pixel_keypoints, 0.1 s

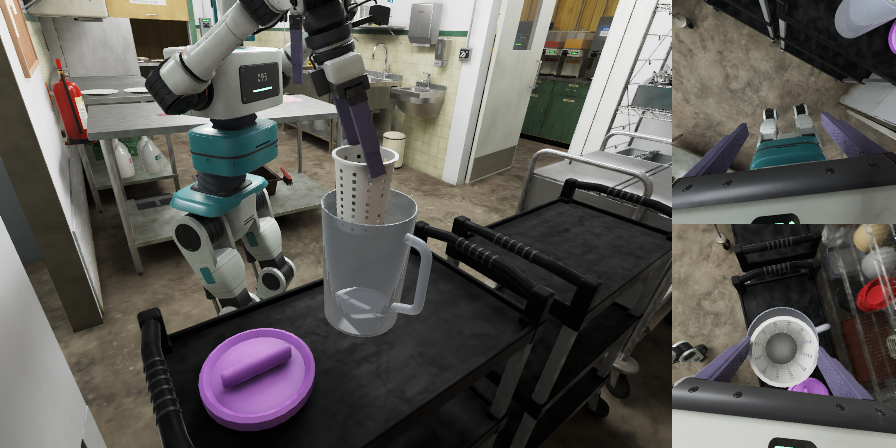R 50 -114 611, 31 80 51, 21 46 -86, 109. L -69 -388 945, -3 88 47, -36 42 -83, 128. Camera 1327, 3 -88 -47

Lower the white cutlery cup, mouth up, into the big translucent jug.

R510338540522418530541456543 L473202500
